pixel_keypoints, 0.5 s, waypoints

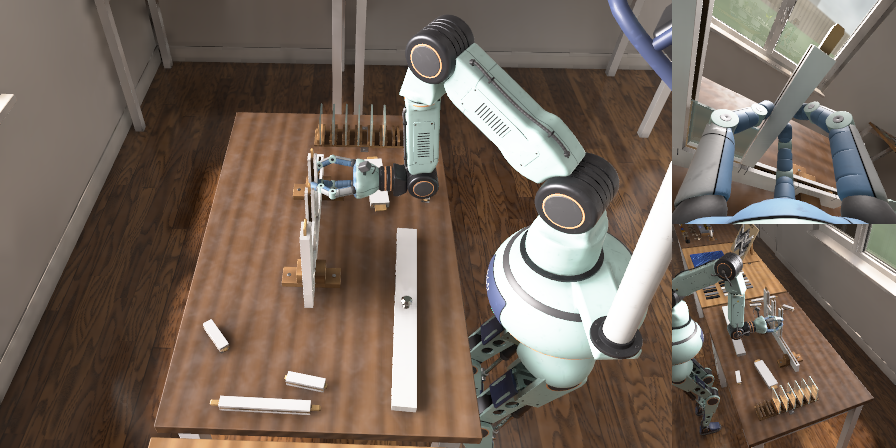R -47 -106 1360, -100 1 3, 2 -73 69, 22, tips 0 -21 148, 14 10 146, -15 10 147. Base. Camera 1097, 0 -69 -72

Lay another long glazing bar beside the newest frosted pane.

R529436506479443510480432503t500515494i495490496m505490496
